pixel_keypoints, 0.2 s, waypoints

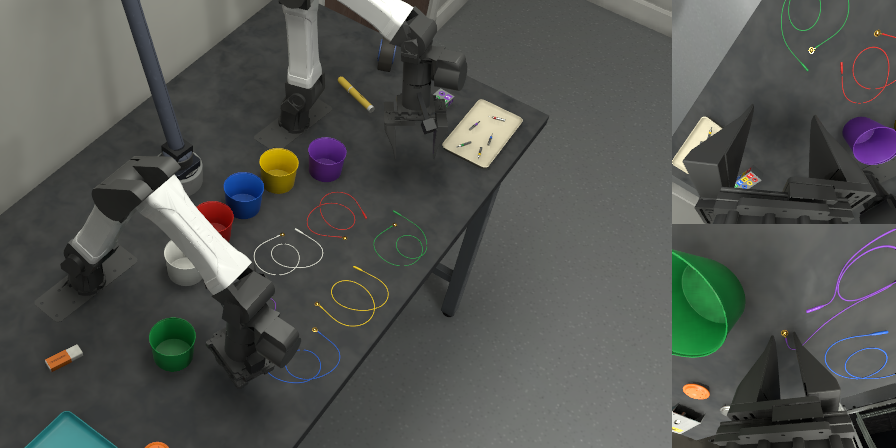R -196 232 1671, -13 62 77, 80 -40 46, 24. L 159 -144 1920, 0 80 60, -100 -1 2, 75. Camera 1457, 10 -65 -76

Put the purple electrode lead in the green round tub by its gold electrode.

R392643505380706504398692503
